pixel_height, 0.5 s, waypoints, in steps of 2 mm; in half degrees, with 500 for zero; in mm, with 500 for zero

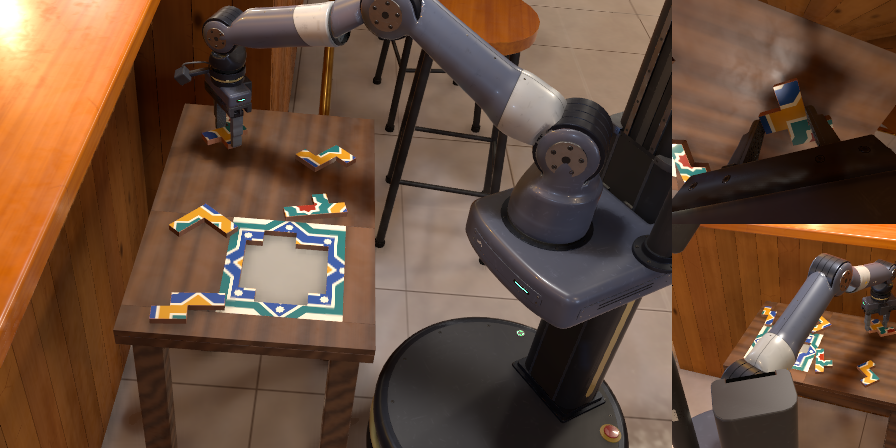R -141 941 1333, 1 100 0, -53 0 85, 58. Camera 1762, 5 66 75, 100 -8 0

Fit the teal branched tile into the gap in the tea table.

R236153411501559501490
